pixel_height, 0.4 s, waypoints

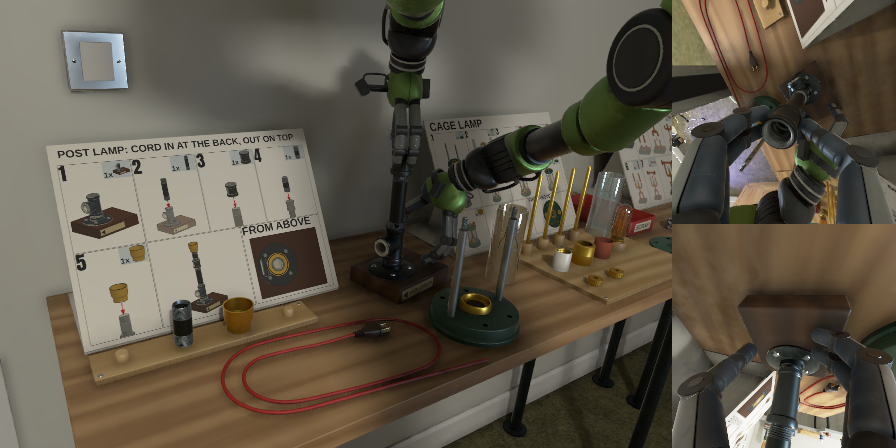R 170 389 899, -41 91 -10, 67 23 -71, 60, tips 0 -39 145, 12 38 147, -12 38 147. L 122 208 854, 1 96 -28, -5 28 96, 34, tips 0 26 145, 12 -24 146, -12 -25 146. Base. Camera 451, 2 36 93, 100 -5 0

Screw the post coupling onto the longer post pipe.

R414250053501499501508t500500500i500516501m500500500 L399157242500395500508t500504500i500497500m500497500 B500500500
